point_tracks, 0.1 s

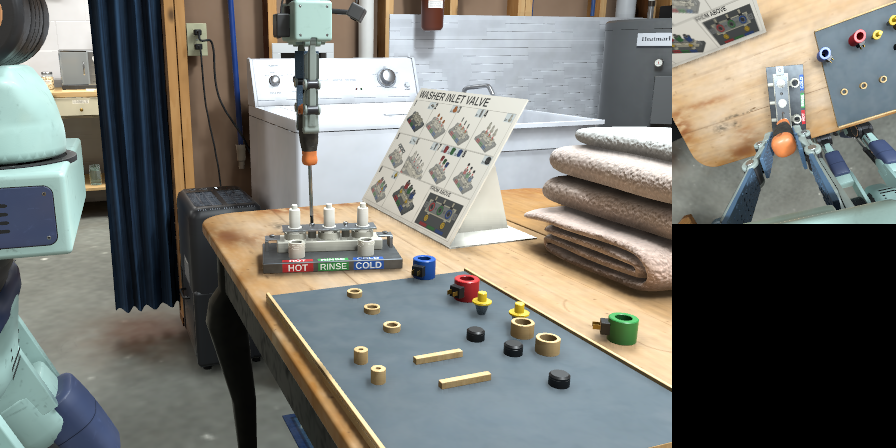R -47 -173 1101, 0 97 26, 29 24 -93, 32. Camera 1112, 0 -97 -25
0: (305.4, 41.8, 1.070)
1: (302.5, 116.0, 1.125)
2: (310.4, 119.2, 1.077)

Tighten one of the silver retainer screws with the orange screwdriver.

0: (304.6, 44.4, 1.071)
1: (306.7, 119.3, 1.112)
2: (304.8, 120.7, 1.092)
